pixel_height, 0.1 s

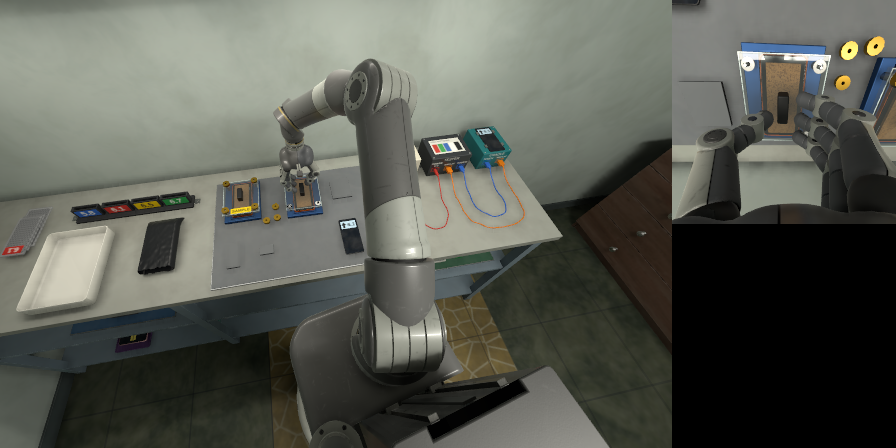R -133 790 695, -1 100 0, -99 -1 -14, 27, tips 0 -27 176, 30 24 178, 0 24 178, -30 24 178. Camera 894, 0 84 54, 100 0 0

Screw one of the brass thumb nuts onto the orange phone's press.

R299181104499498500505t500496500i500504500m500504500r500504500
